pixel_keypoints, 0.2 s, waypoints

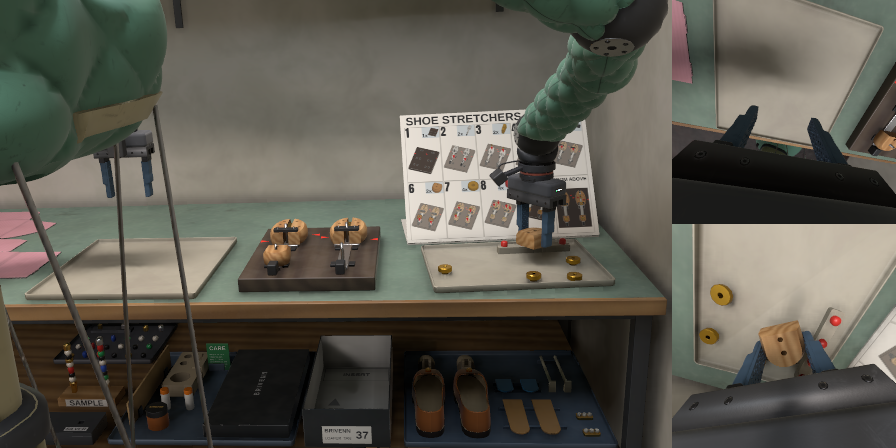R 394 26 1408, 5 96 29, -52 -22 82, 51. L -423 -68 1455, 5 96 29, 99 -2 -10, 70. Base. Camera 507, -5 -96 -29

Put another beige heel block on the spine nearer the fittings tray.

R685401489692496491674485489 L286363500 B500500500
